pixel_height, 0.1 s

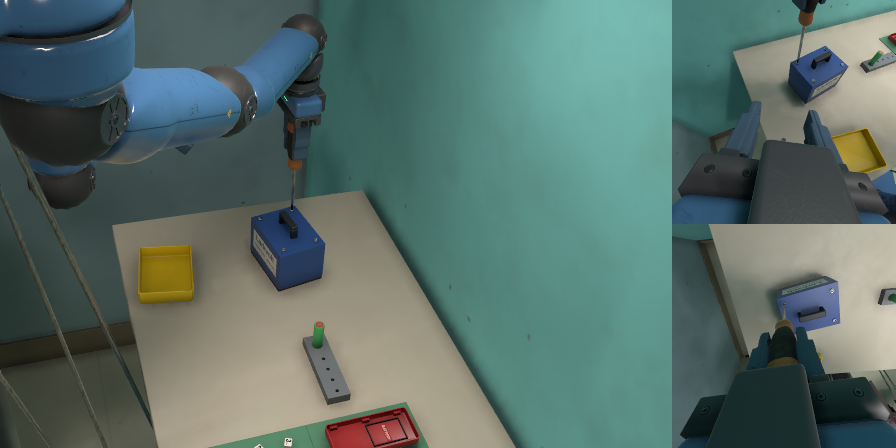R -3 836 1249, 0 100 0, 41 0 -91, 30. L -206 866 1308, 82 56 -10, -19 10 -98, 55. Base. Camera 1076, 5 63 78, 100 -9 0

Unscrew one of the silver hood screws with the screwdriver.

R294148237500440500470 L189135210 B500500500
